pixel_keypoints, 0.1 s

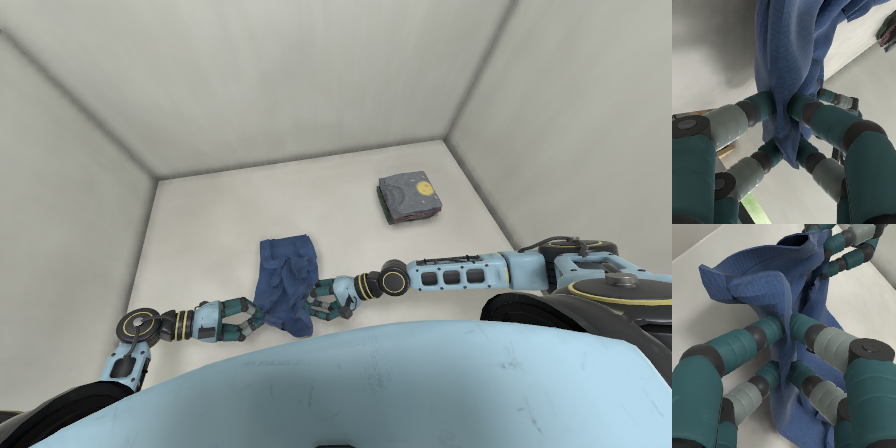R -61 204 568, -86 39 32, -46 -87 -17, 0, tips 18 -6 131, 19 9 132, -19 8 132, -19 -6 132. L -195 228 553, 87 8 49, 15 -98 -11, 0, tips 18 6 131, 19 -10 130, -19 -4 131, -19 11 131. Base. Camera 1480, 0 -50 -87

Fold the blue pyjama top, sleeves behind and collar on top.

R517590510476617497473606502t501532477i500455460m500455460r500543460 L363639510419625502419633497t501467477i500542466m500541461r500456463
